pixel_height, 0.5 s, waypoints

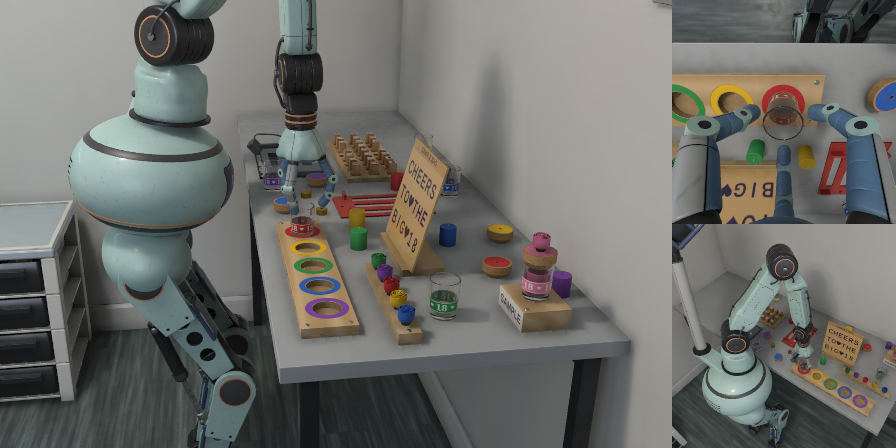R -62 512 1415, 1 100 0, 35 -1 94, 61, tips 0 -39 147, 34 19 147, -33 19 147. Base. Camera 594, 0 37 93, 100 -1 0

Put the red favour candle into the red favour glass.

R322181102500500500487t500505499i496497501m504498500 B500500500
